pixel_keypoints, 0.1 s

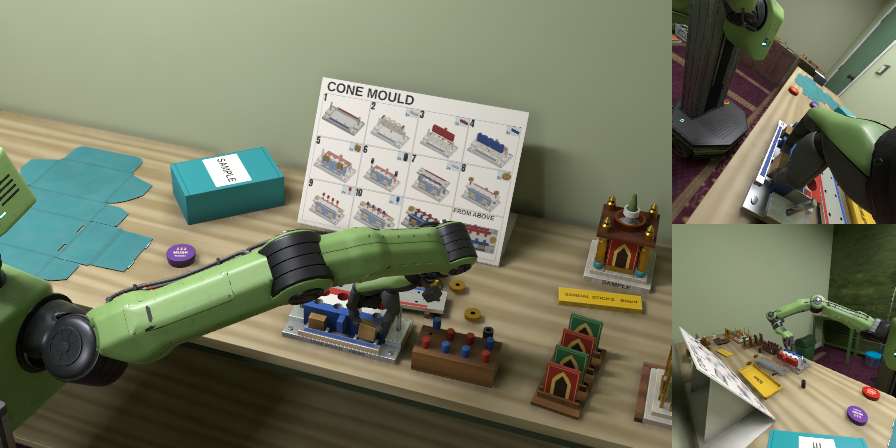R 55 169 1704, -13 80 59, -93 -31 21, 14, tips 15 26 124, 15 66 125, 6 45 62, -10 43 56. Base. Camera 1180, 1 -82 -57

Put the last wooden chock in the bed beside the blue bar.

R542568500537651502526645500t501518495i503482495m500500500r500500501 B500500500
